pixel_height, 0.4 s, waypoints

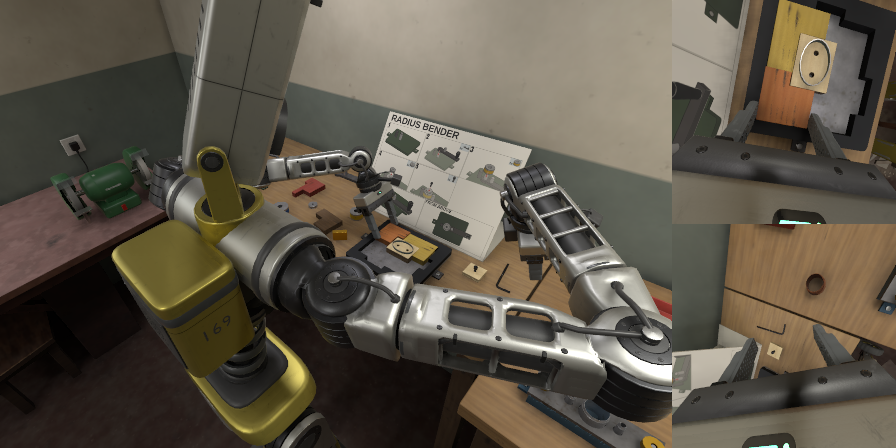R 353 518 529, 35 91 21, -20 29 -94, 78. L 99 665 817, 31 91 -29, -69 0 -72, 70. Base. Camera 702, -4 62 78, 100 6 0

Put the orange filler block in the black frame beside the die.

R532254184501502500500 L384227036501498500510 B500500500
